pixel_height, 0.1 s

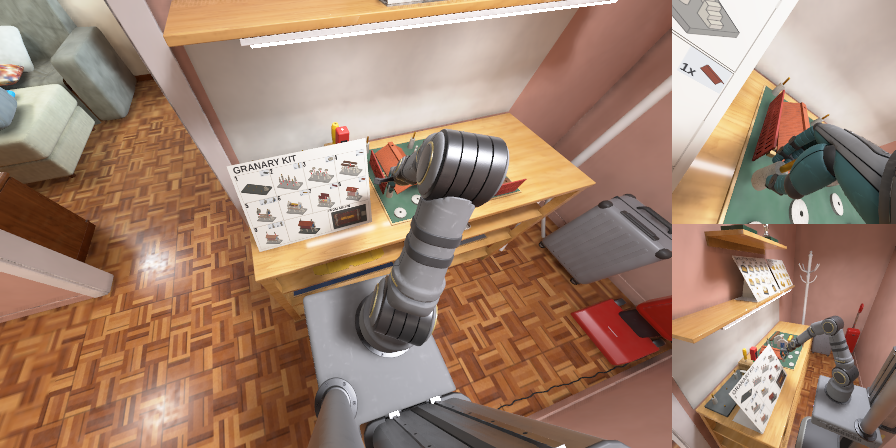R 198 615 544, 0 100 1, 15 -1 99, 15, tips 13 25 105, 19 51 106, 4 53 106. Base. Head -15 58. Camera 716, 0 85 53, 100 0 0

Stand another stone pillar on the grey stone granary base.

R382184148499486500485t501511497i499492497m500496498 B500500500
